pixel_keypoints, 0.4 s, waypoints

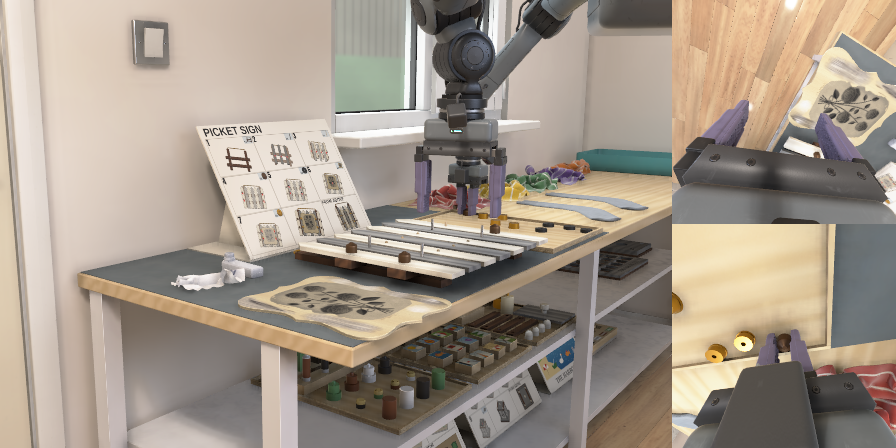R 350 -37 1998, 0 98 19, -78 -11 61, 21. L 175 -26 1066, 0 98 19, -91 -8 40, 94. Base. Camera 354, 0 -98 -19

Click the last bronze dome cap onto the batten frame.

R630386488634454490624453486 B500500500
